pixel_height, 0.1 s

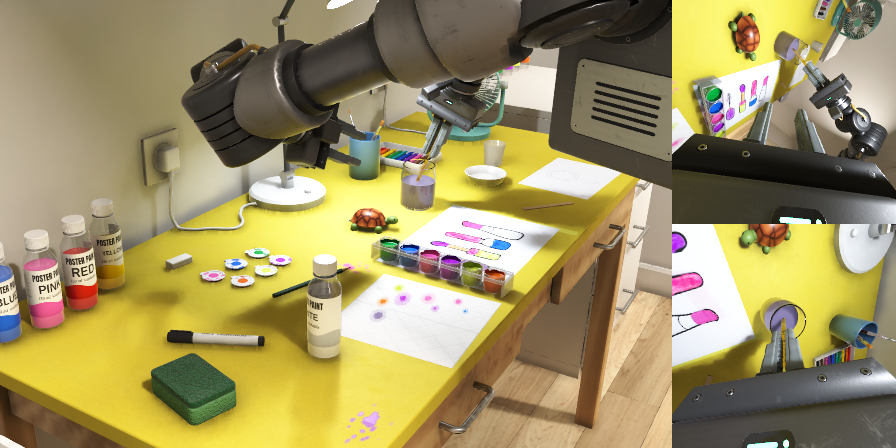R 183 475 1459, -30 94 18, -80 -34 48, 6. L 34 414 1270, 70 47 54, 21 -86 47, 33. Camera 591, 0 40 92, 100 -1 0

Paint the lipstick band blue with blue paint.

R431147117500500500495 L354147178500500500500
